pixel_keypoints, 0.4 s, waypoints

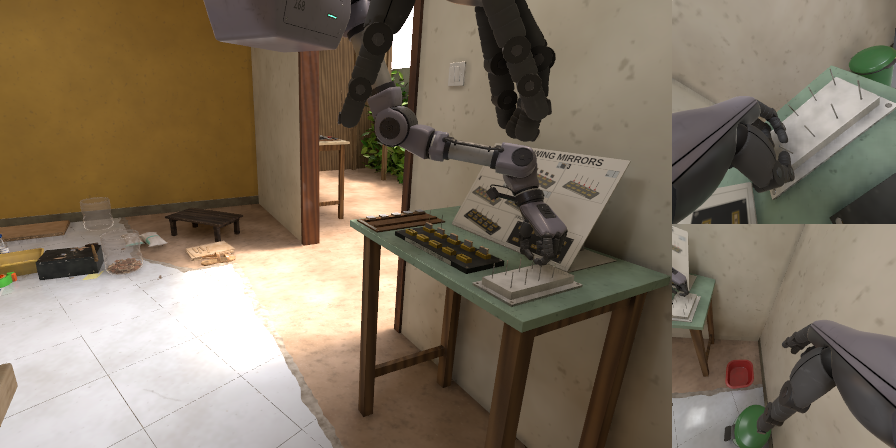R 69 -81 289, 0 88 47, 99 6 -11, 96, tips 15 -12 123, 26 105 124, 5 106 125, -16 106 122, -40 102 103. L 461 90 917, -2 95 30, -33 -29 90, 3, tips 15 -33 108, 22 -59 109, 5 -43 74, -11 -40 66, -27 -38 59. Base. Camera 384, 1 -95 -30

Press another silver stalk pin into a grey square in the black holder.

R613092504513332503673338499 L703492506690561509700569503t499501500i500500500m500500500r500500500l500500499 B500500500
